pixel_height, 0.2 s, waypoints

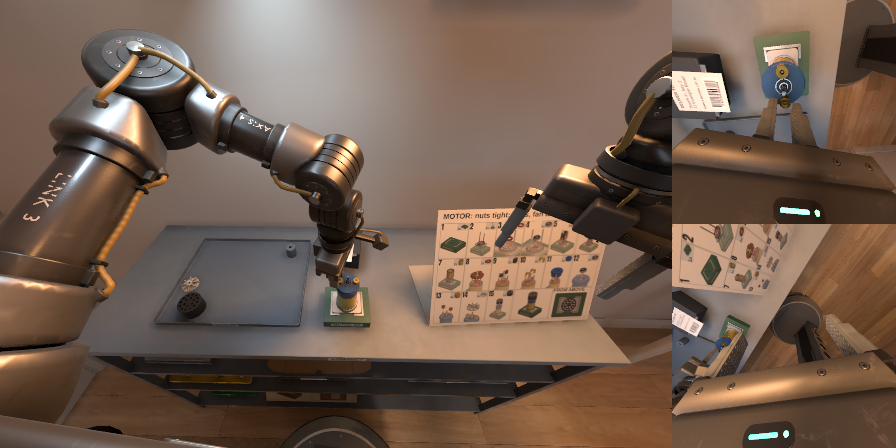R 299 248 195, 0 100 0, 70 0 -71, 110. L 1 443 300, 0 100 0, -34 0 -94, 20. Base. Camera 587, 0 67 74, 100 0 0

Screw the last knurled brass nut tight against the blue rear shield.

R550260339 L336279145500392500500 B500500500
